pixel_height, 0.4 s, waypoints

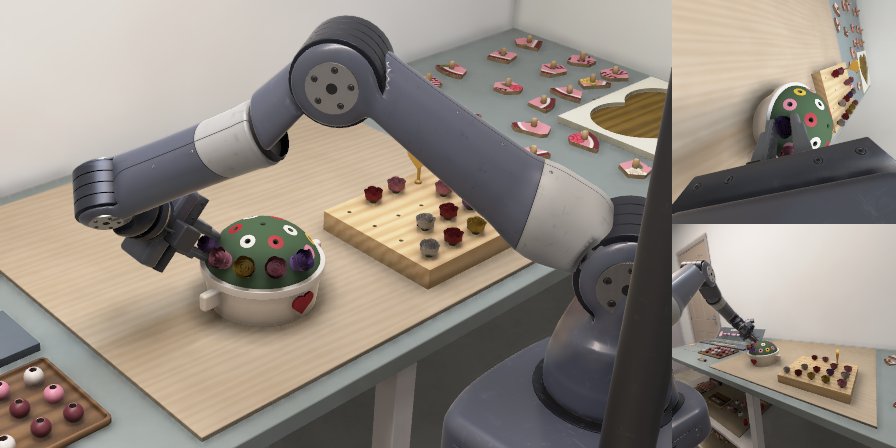R -150 774 1292, 45 65 61, 52 -75 41, 21. Base. Camera 881, 2 50 87, 100 -3 0

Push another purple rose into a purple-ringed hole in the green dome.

R203242108500500500515 B500500500
